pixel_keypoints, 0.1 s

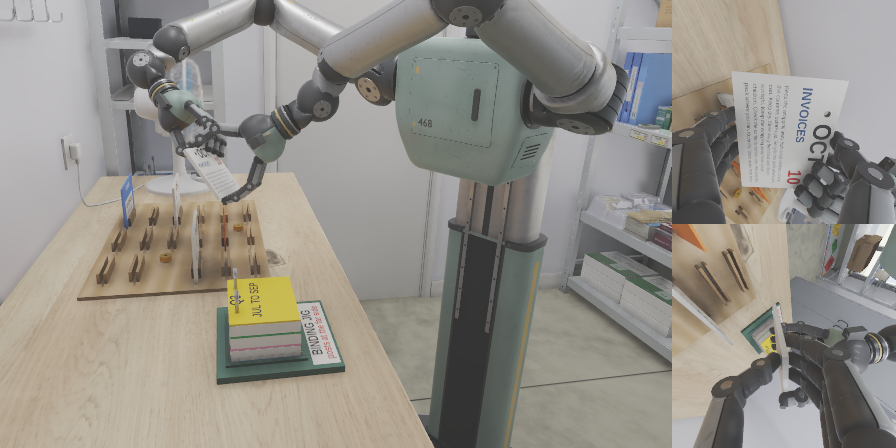R -251 -145 1045, 62 75 -24, 75 -65 -13, 3, tips 0 -12 145, 23 9 148, 0 9 147, -23 9 148. L -226 -100 994, -83 53 17, -55 -83 -12, 100, tips 0 61 145, 23 -57 147, 0 -57 147, -23 -57 146. Base. Camera 485, 3 -94 -34

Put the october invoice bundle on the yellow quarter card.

R340326500367397501378382500t500499500i500501500m500501500r500501500 L431367500363384501395454499t500488501i500507501m500506501r500509501 B500500500
